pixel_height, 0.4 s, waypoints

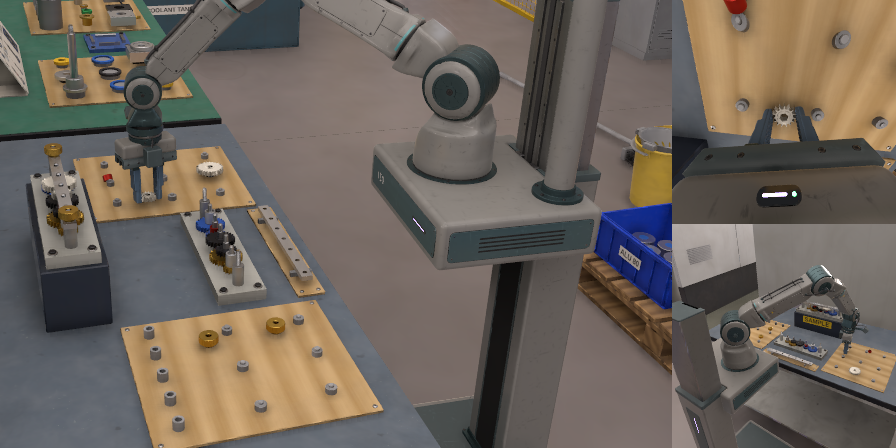R -335 850 1745, 0 100 0, 84 0 54, 32. Base. Camera 870, 2 46 89, 100 -5 0

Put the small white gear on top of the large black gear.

R149163090500500500468 B500500500
